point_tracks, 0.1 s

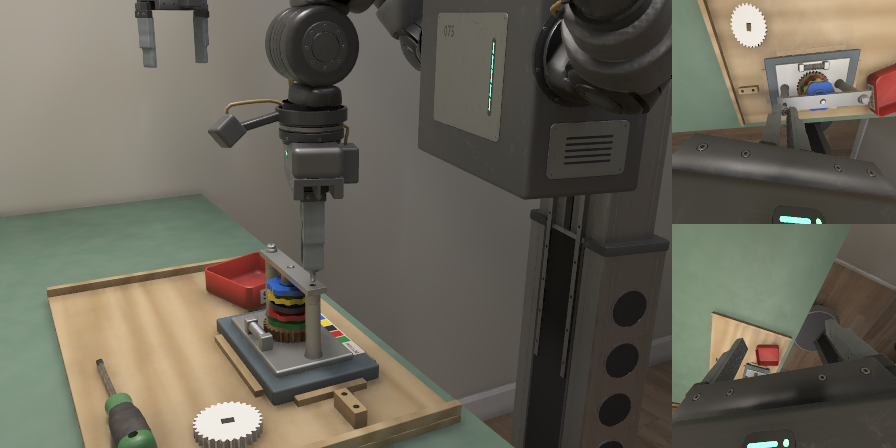R -258 -269 1088, 0 96 30, 49 -26 83, 110. L -24 32 691, 0 96 30, -15 -29 94, 10. Camera 1239, 0 -95 -30
0: (170.6, -22.2, 1.053)
1: (146.7, 58.8, 1.034)
2: (202.2, 54.7, 1.142)
10: (310.5, 137.8, 0.656)
11: (309.7, 248.9, 0.705)
12: (313.0, 258.6, 0.677)

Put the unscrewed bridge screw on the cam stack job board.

0: (170.7, -22.2, 1.053)
1: (146.8, 58.8, 1.034)
2: (202.3, 54.6, 1.142)
10: (323.4, 145.5, 0.635)
11: (324.1, 261.0, 0.680)
12: (322.7, 268.2, 0.661)
